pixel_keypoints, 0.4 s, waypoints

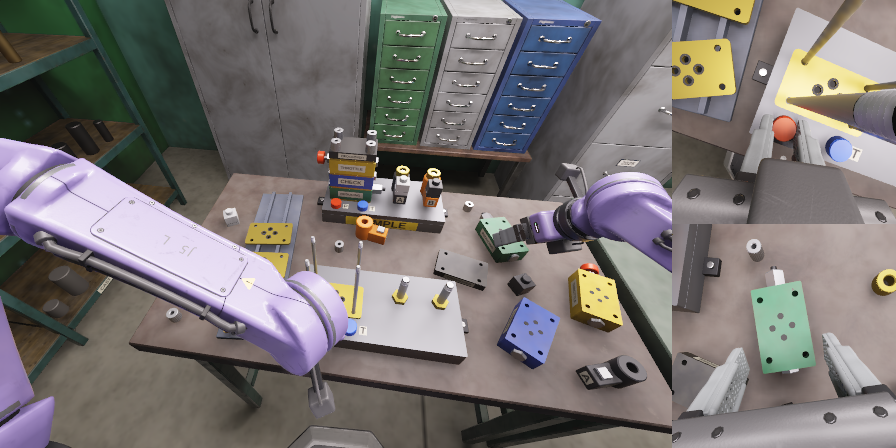R 380 27 582, -6 24 97, 99 -10 9, 77. L -40 164 467, -2 34 94, 100 -4 4, 24. Base. Camera 516, 0 -67 -74

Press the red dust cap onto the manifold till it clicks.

R730496504659521503702515502 L470642509481645504469647506 B500500499
